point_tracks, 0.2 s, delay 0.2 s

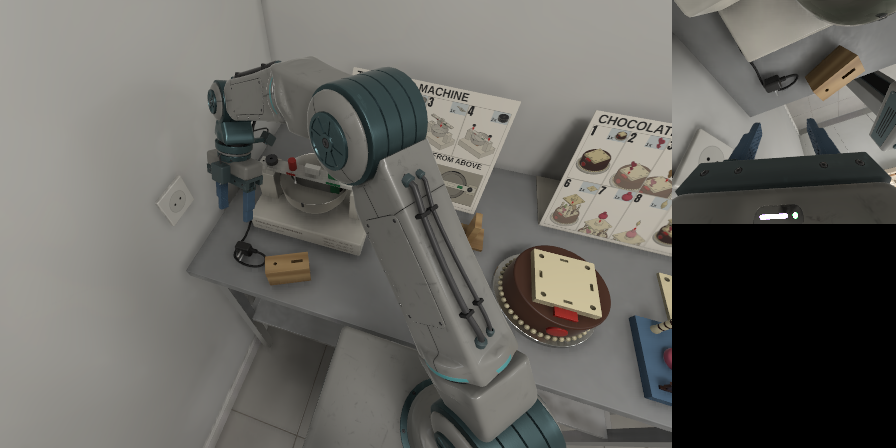R -218 -32 686, -15 84 52, 83 39 -39, 64. Base. Camera 720, 0 -56 -83
0: (233.5, 155.5, 0.624)
1: (221.1, 201.2, 0.703)
2: (248.6, 215.6, 0.669)
base: (0.000, 0.000, 0.000)

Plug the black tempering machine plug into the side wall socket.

0: (237.8, 177.5, 0.683)
1: (220.7, 221.4, 0.744)
2: (252.6, 231.3, 0.728)
